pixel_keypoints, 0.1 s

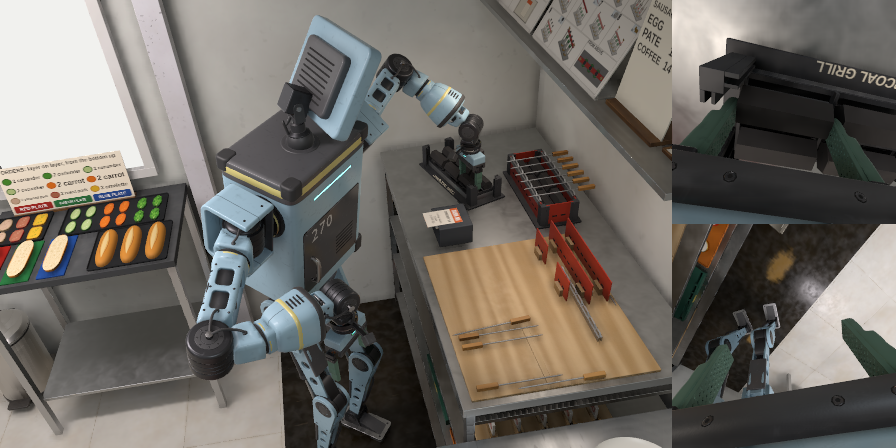R 34 331 1546, 12 78 61, -56 56 -61, 110. L 470 -155 2198, 12 78 61, -38 -53 76, 85. Base. Camera 1337, -12 -79 -61

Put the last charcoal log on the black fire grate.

R507649500 L633391502625425500639444504 B500500500
